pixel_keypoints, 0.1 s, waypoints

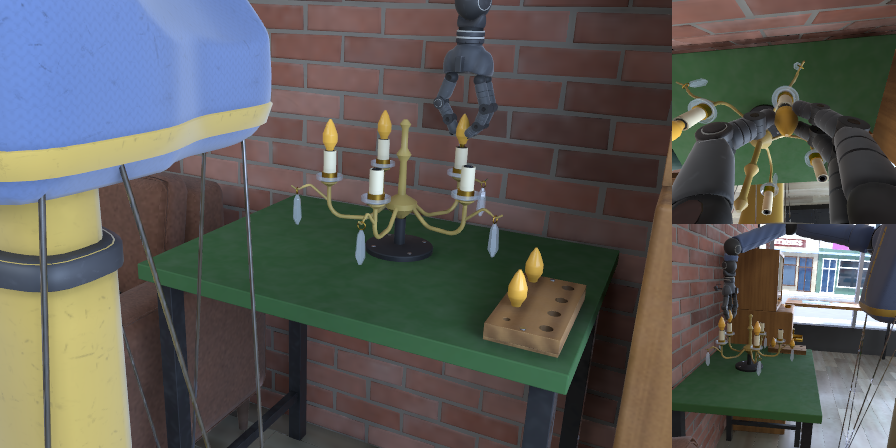R 281 -215 1484, -2 95 31, 80 20 -56, 21, tips 0 -22 176, 15 20 178, -15 23 177. Base. Camera 520, 2 -95 -32

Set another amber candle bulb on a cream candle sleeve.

R630273500622354500629356501t500506498i500494498m500494498 B500500500
